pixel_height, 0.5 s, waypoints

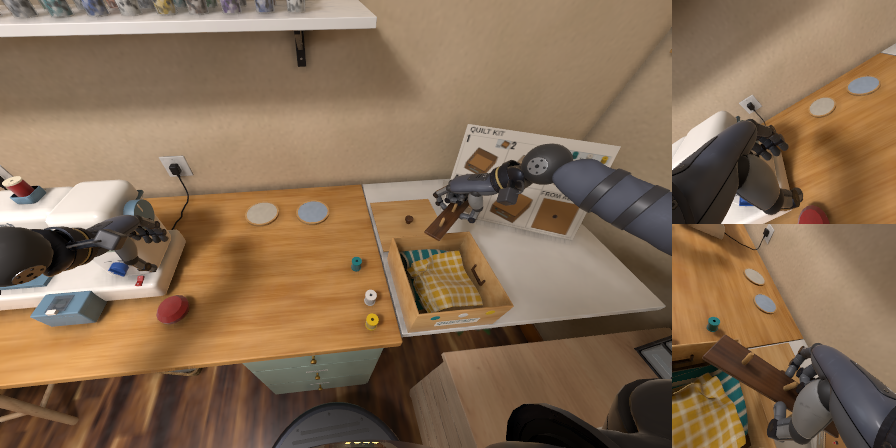R 297 462 451, -1 100 1, -72 -1 70, 22, tips 17 21 107, 18 71 108, 6 45 63, -10 42 56, -22 42 51. L -380 431 311, 12 98 15, 13 13 -98, 54, tips 15 -12 125, 21 -81 125, 4 -81 125, -13 -82 122, -28 -84 109. Base. Head -8 48. Camera 658, 0 74 67, 100 0 0

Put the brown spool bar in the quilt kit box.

R450212197500499500485t502509498i501490497m500499501r500501499l501499501 L154251226500500500499t500500500i500500500m500500500r500500500l500500500 B500500473
